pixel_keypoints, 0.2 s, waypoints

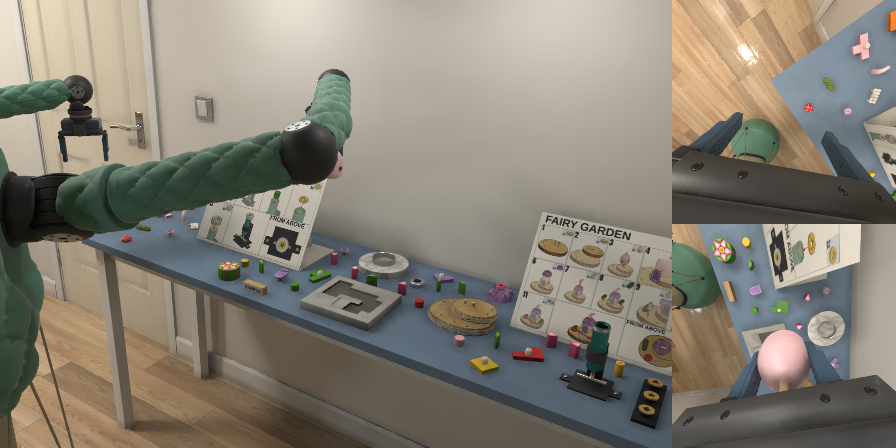R -13 -160 1666, -3 94 35, 52 -28 80, 56. L -781 -208 1931, -2 93 36, 99 -4 16, 110. Base. Camera 795, 2 -93 -36

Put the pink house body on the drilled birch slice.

R514348489504418492520411485 L246343500272399500229400500 B500500500
